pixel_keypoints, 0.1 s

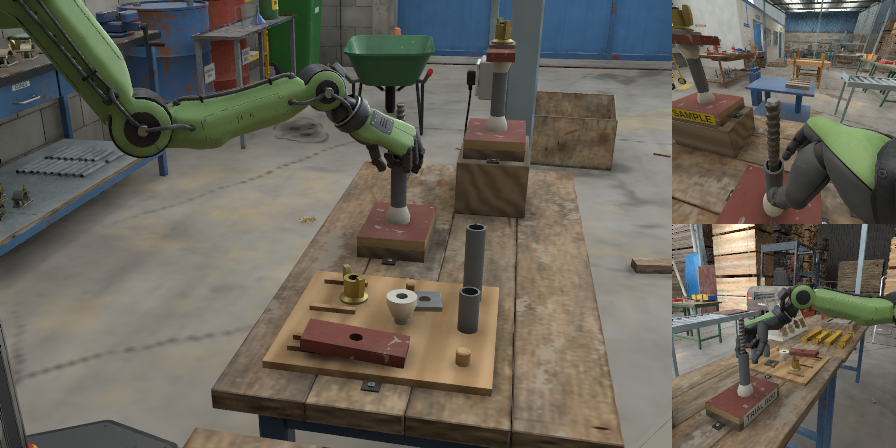R 111 -103 1286, 16 61 78, 96 8 -27, 28, tips 15 17 124, 15 76 125, 6 44 74, -10 40 66. Base. Camera 530, -1 -93 -38

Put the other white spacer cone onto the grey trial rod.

R548340474543413477573417473t500495500i500505500m500500500r500500500 B500500500
